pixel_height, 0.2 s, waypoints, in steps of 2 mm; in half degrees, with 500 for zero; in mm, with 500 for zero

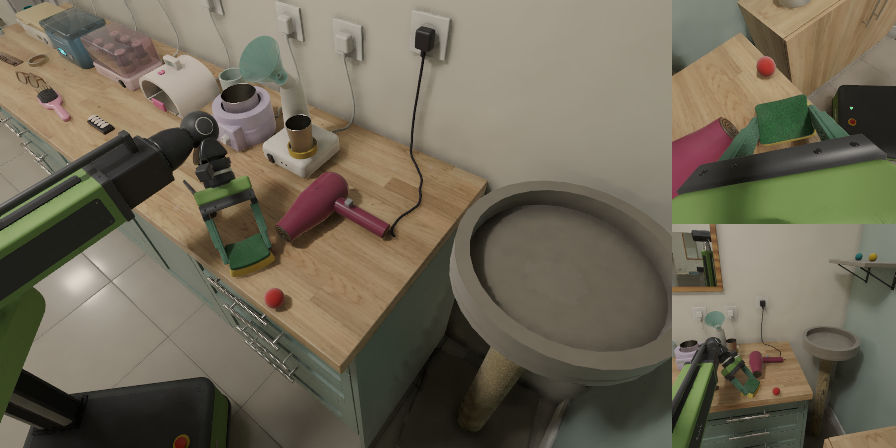R -239 666 502, 26 75 -61, -92 0 -40, 79. Camera 1538, -6 76 64, 100 8 0

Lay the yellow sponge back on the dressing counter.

R246251433499500500499
